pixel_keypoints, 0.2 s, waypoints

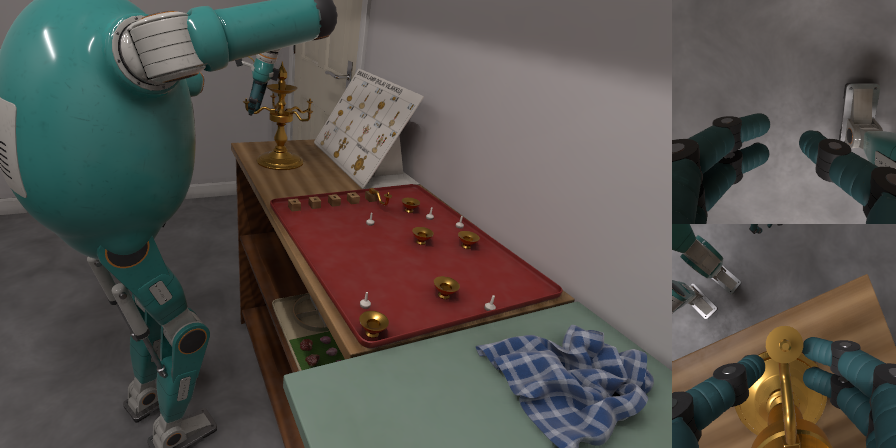R -250 -351 1289, -35 78 52, -1 -56 83, 25, tips 0 -22 145, 12 21 147, -12 21 146. L -673 120 1527, -8 87 48, 70 39 -60, 20, tips 0 19 146, 12 -18 147, -12 -18 147. Base. Camera 1314, 8 -88 -48

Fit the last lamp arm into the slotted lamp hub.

R427252487414315484418306490t500499500i500500500m500500500 L307505500315553498308544502t500500500i500500500m500500500 B500500500
